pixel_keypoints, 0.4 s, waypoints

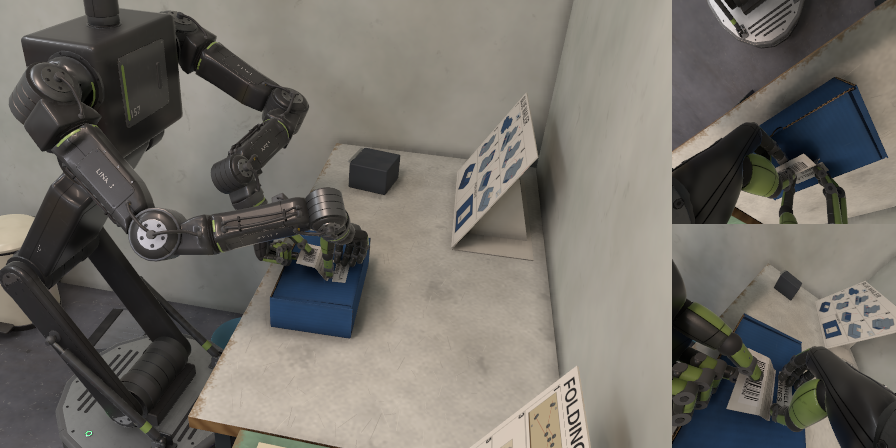R -2 84 1303, -8 83 55, 42 -48 77, 33, tips 14 23 125, 21 71 125, 4 70 125, -12 72 121, -28 74 109. L -62 63 1302, 91 41 5, 39 -82 -41, 0, tips 16 -37 124, 17 -50 125, 6 -45 63, -10 -43 56, -22 -42 51. Base. Camera 1614, 4 -85 -52

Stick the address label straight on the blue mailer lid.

R502494504490578502502555506t505499501i500500500m500504501l500500500 L404506502460533500455549503t500505500i497482500m500501509r500503508l501502505 B500500500
